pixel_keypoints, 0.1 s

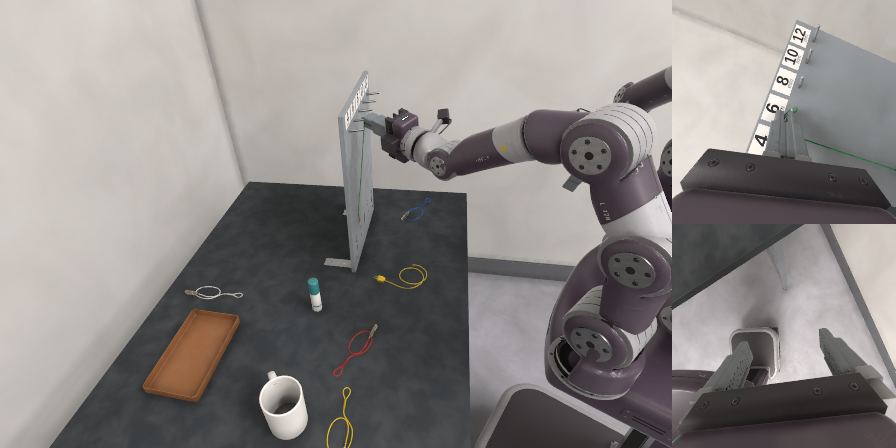R 619 -125 1069, -19 67 71, 53 -54 65, 94. L 80 -230 915, -61 -49 62, 18 68 71, 3. Base. Camera 789, -9 -79 -60

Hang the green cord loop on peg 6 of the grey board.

R765371500 L567375506530355508529338503
